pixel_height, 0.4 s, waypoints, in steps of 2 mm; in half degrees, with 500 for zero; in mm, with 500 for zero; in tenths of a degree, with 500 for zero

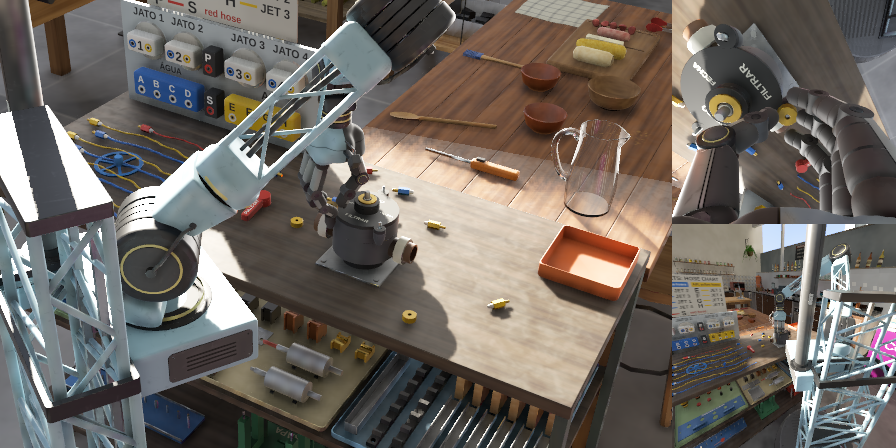R 33 1036 1625, 0 100 -1, -94 0 -35, 21, tips 0 -19 175, 30 12 175, 0 26 180, -30 12 176. Base. Camera 2010, 2 56 83, 100 -4 0

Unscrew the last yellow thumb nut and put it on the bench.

R332199486500487500504t500497501i500503501m500501499r500503500 B500500500
